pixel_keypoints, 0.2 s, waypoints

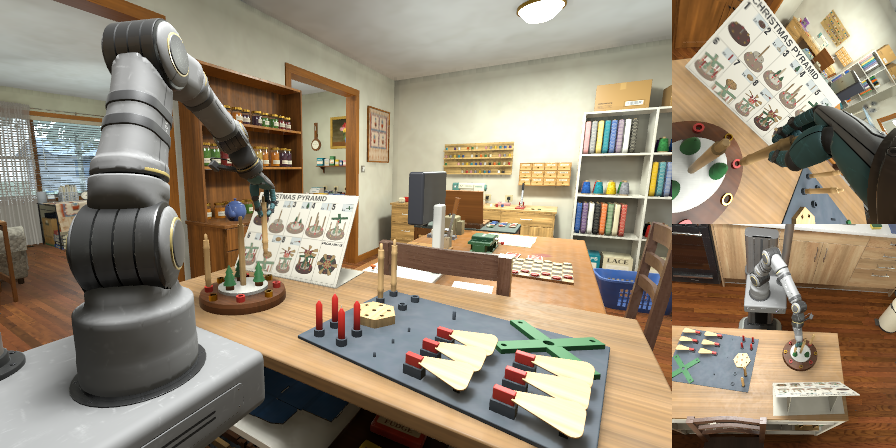R -192 -31 910, 2 99 17, 52 -15 84, 8, tips 13 28 105, 21 50 105, 5 49 106. Base. Camera 1190, 0 -99 -16

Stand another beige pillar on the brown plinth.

R412414551412479554417478545t500506498i499497499m500497499 B500500500
